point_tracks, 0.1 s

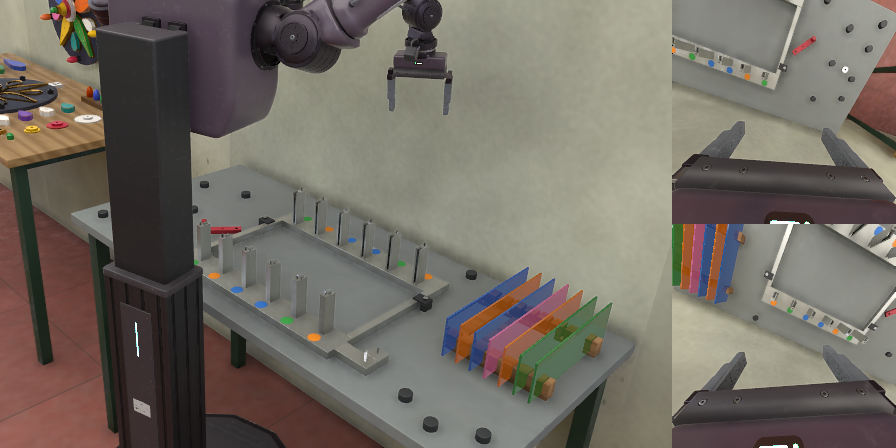R 185 -261 1628, 2 87 49, -97 -10 23, 110. L -125 -423 1900, -6 90 44, -87 -26 41, 110. Base. Camera 891, 6 -90 -44
0: (419.7, 52.8, 1.569)
1: (447.1, 107.8, 1.613)
2: (389.1, 103.9, 1.643)
10: (288.2, 13.4, 1.848)
11: (266.0, 56.5, 1.927)
12: (308.2, 64.8, 1.873)
base: (0.000, 0.000, 0.000)

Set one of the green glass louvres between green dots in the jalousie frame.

0: (435.6, 50.4, 1.555)
1: (464.4, 103.9, 1.605)
2: (405.2, 103.4, 1.626)
10: (288.2, 13.5, 1.848)
11: (266.0, 56.6, 1.927)
12: (308.2, 64.8, 1.873)
